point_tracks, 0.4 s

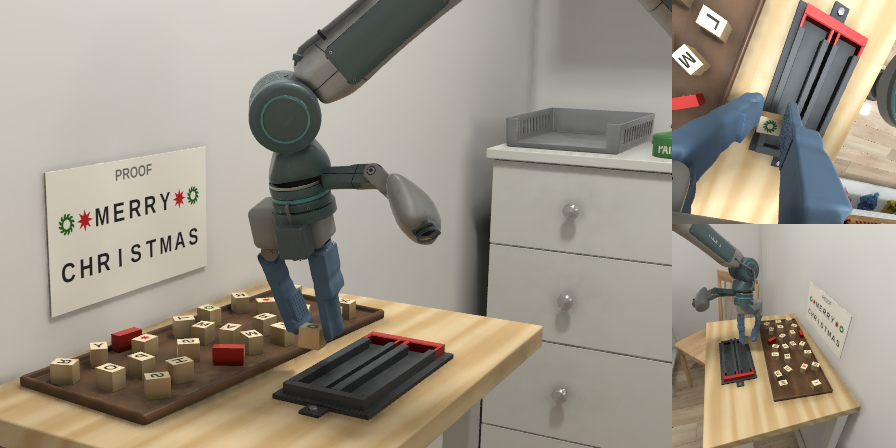R -9 113 1107, 18 92 34, 90 -2 -43, 24. Camera 394, 1 -98 -20
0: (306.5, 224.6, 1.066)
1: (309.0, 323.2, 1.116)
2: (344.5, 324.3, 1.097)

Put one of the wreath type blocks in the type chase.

0: (305.0, 238.3, 1.026)
1: (313.0, 340.6, 1.073)
2: (341.6, 342.2, 1.055)
